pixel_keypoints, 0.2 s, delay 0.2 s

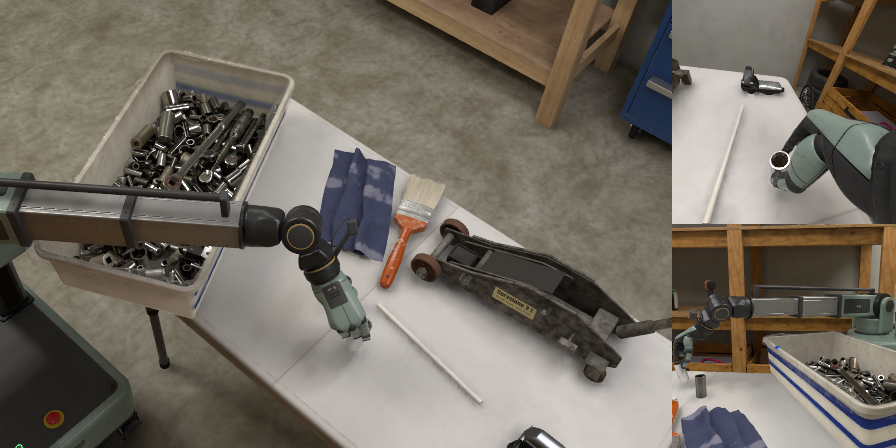R 47 190 1456, 27 52 81, 33 74 -59, 15, tips 15 25 124, 15 66 126, 6 45 64, -10 42 56. Camera 2061, 5 -63 -77

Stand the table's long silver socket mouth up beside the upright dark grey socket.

R486602506508632504512644510t502519496i503482494m500500500r500500501
